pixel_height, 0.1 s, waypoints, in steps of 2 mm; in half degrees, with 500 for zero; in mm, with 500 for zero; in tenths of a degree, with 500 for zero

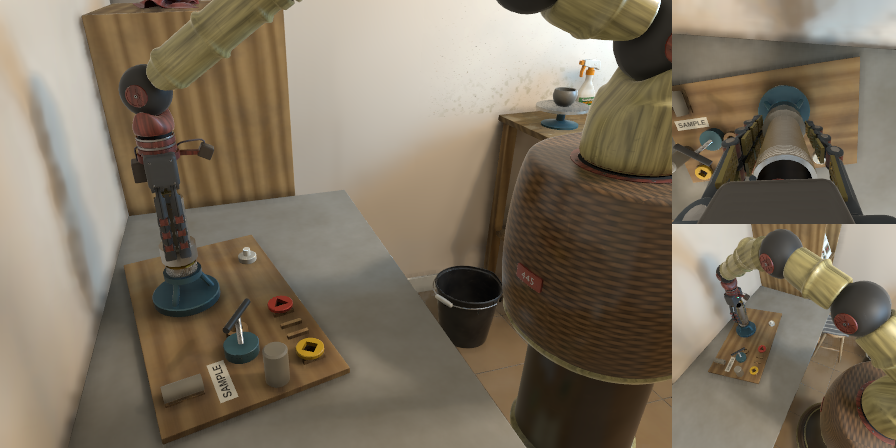R -311 445 806, 0 100 0, -36 0 93, 66. Base. Camera 1441, -1 46 89, 100 2 0

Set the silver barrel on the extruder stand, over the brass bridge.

R174240496500502500489 B501499500
